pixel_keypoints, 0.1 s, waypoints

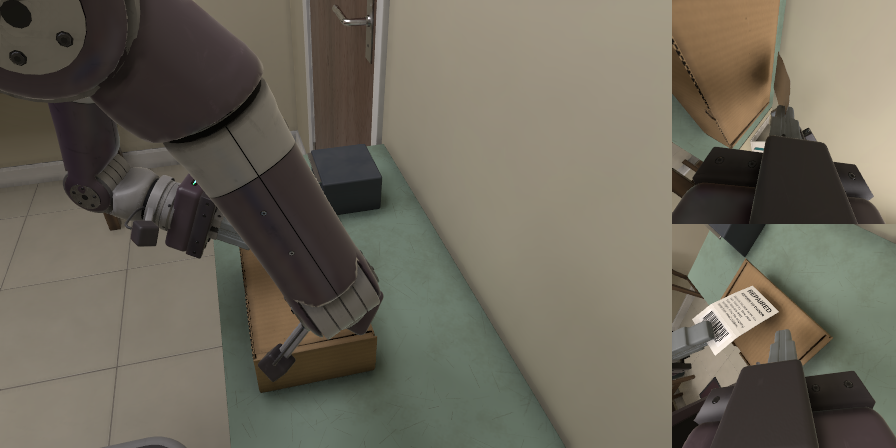R -3 90 630, 1 17 98, 88 46 -9, 0. L -90 22 665, 93 34 12, 35 -77 -54, 0. Base. Camera 596, -1 -76 -64

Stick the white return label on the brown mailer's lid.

R496601500488600500506613499 L344485494433527496430541492 B500500500
